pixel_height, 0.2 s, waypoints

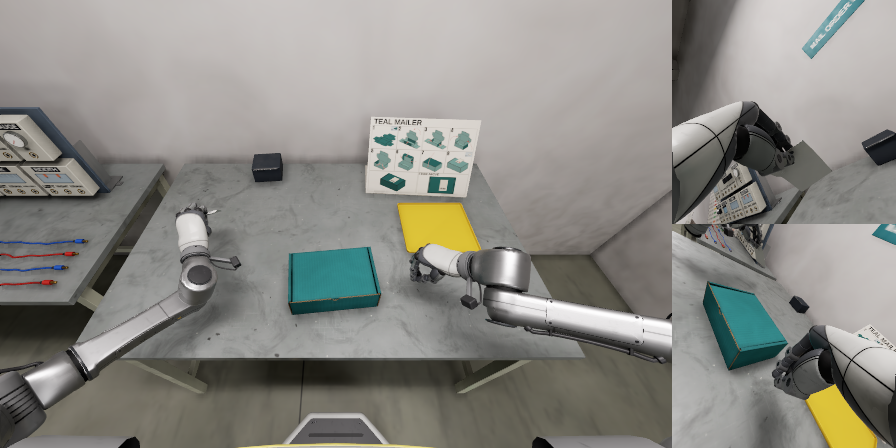R 221 633 360, -11 99 10, -67 -14 73, 0, tips 18 47 133, 26 57 136, 7 55 134, -11 45 65. L -383 564 519, -30 52 80, 18 85 -49, 0, tips 18 -45 134, 24 -58 135, 7 -57 136, -11 -53 130. Base. Head 0 49. Camera 778, 0 76 65, 100 0 0

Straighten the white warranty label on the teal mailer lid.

R400264150498486500500t501501500i499498499m500500500r500500499 L218220213502504500500t496492497i500505499m499505498 B500500500 E500500
